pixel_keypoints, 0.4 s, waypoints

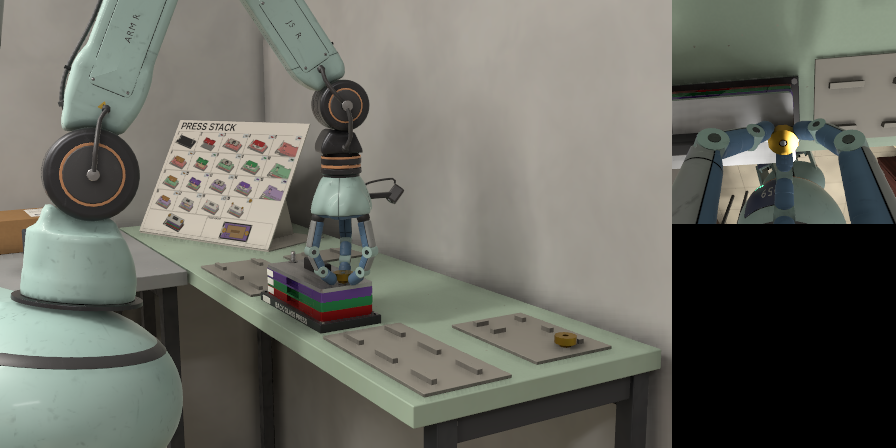R 11 75 1272, 2 99 17, -11 17 -98, 22, tips 0 -19 145, 16 10 146, -16 10 145. Base. Camera 374, -2 -98 -17

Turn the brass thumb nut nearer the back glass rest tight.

R505453500514570490498573511t500521488i475485482m523483482 B500500500
